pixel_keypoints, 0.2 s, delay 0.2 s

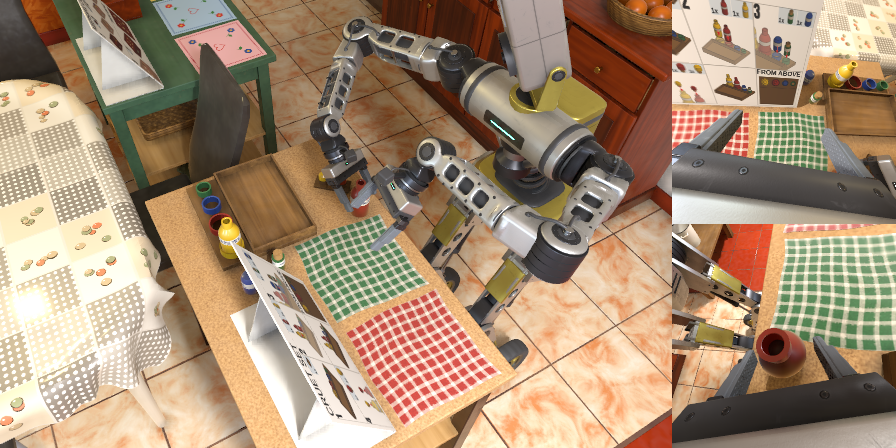R 65 -67 1504, 44 84 31, -72 54 -44, 78. L 65 -2 1189, -61 63 47, -31 -74 59, 110. Base. Camera 1181, 0 -63 -78

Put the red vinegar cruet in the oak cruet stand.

R504402500531452495515469505 L568441500520464500541533500 B500500500
